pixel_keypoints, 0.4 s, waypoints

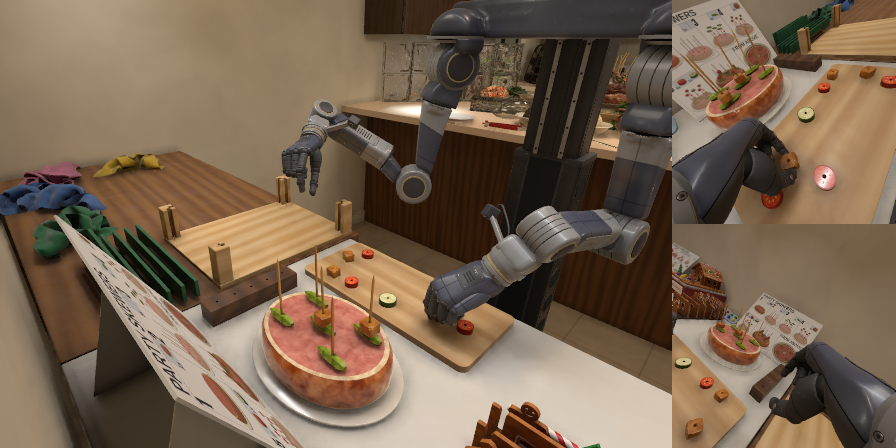R -66 -83 888, 2 100 -7, -41 -6 -91, 21, tips 15 22 125, 15 72 125, 7 43 74, -10 40 66, -22 39 59. L 197 167 724, -7 73 68, 98 -9 20, 10, tips 15 -29 124, 15 -64 126, 6 -43 69, -9 -40 61, -21 -40 55. Base. Camera 489, 1 -90 -43

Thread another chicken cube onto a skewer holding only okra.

R470369500474447497467443504t499500500i500500500m500500499r500500500l500500499 L624545474609610475599612477t500494499i501506499m500500499r499500499l500500500 B500500500
